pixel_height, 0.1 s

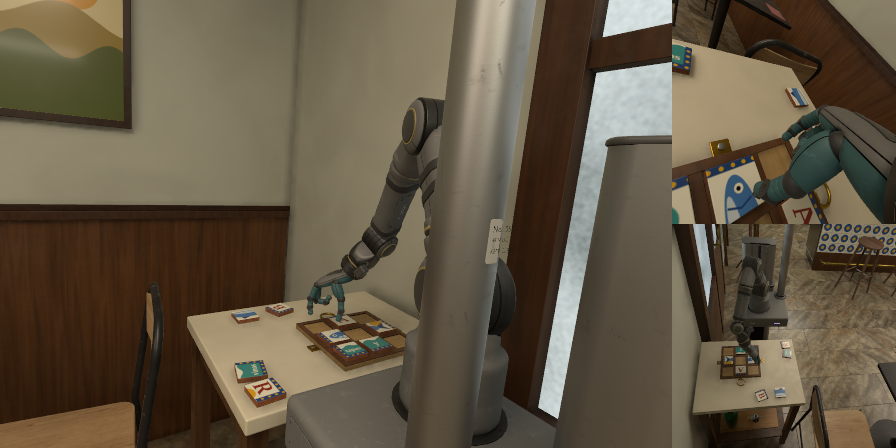R -1 343 837, -4 99 -11, -92 0 40, 39, tips 13 4 104, 13 75 105, 6 36 62. Base. Camera 405, 1 15 99, 100 -8 0

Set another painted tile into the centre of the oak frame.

R309310062512480497501t499499500i500501500m500500500 B500500500
